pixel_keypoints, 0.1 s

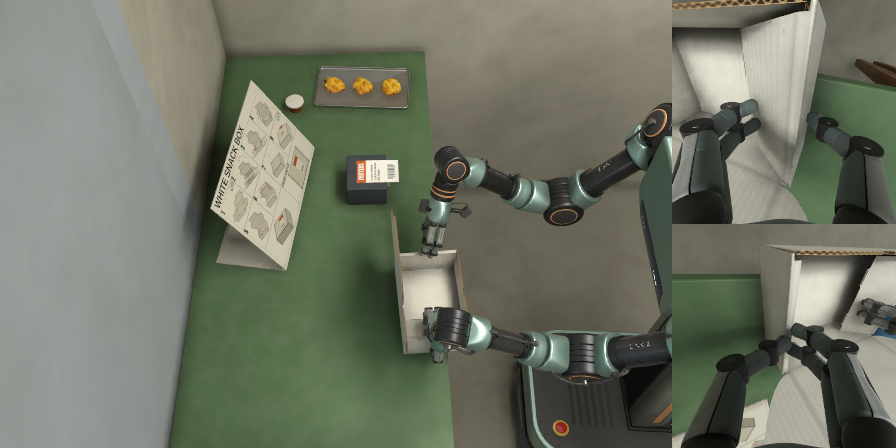R 226 61 1749, -19 86 47, 11 50 -86, 0, tips 0 -1 141, 12 15 149, -12 9 147. L 229 266 1655, -4 23 97, 5 97 -23, 51, tips 0 34 145, 12 -36 146, -12 -34 146. Base. Camera 2368, -6 -55 -83

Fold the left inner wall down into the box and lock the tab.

R600481510587538510589545511t500497502i500488496m500492497 L601660505594689504591650504t500496500i500505500m500504500 B500500500
